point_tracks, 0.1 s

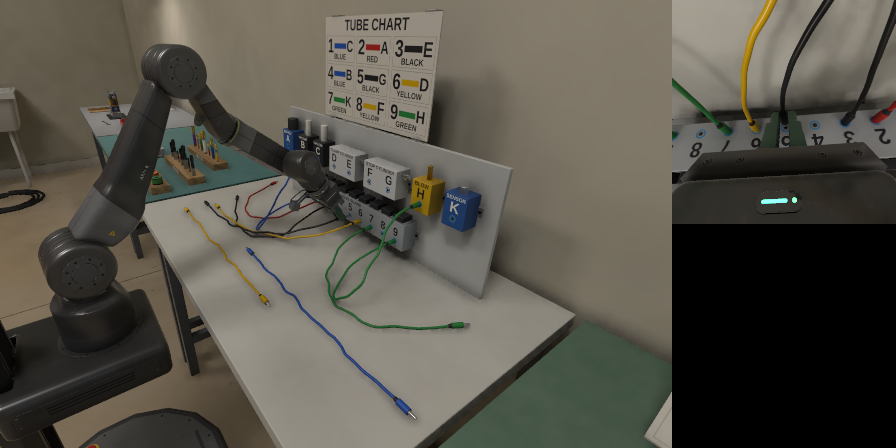R 11 -25 1136, 45 59 67, -59 -37 72, 11. Base. Camera 1422, 1 -89 -45
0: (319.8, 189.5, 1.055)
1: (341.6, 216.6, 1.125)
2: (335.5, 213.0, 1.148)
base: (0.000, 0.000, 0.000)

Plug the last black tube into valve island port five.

0: (319.9, 189.5, 1.055)
1: (340.6, 216.0, 1.129)
2: (336.6, 213.6, 1.144)
